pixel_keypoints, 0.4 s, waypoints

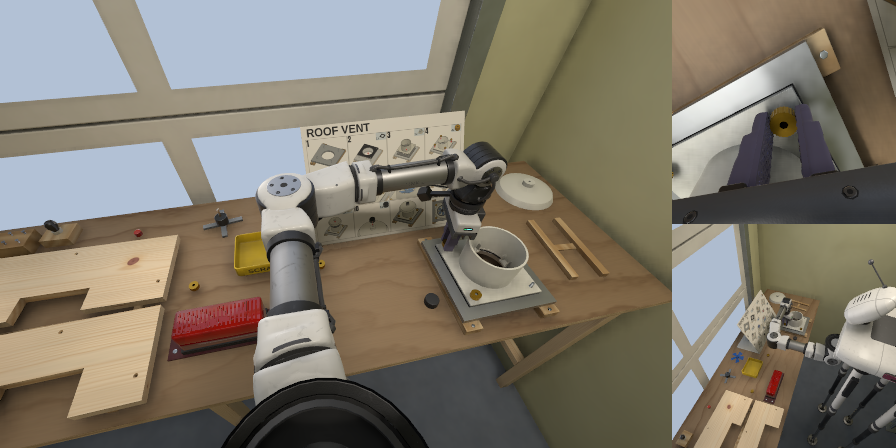R 270 43 698, 0 69 73, 6 -73 68, 20. Base. Camera 605, 0 -68 -73

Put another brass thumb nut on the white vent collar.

R625475508611535512608521502 B500500500
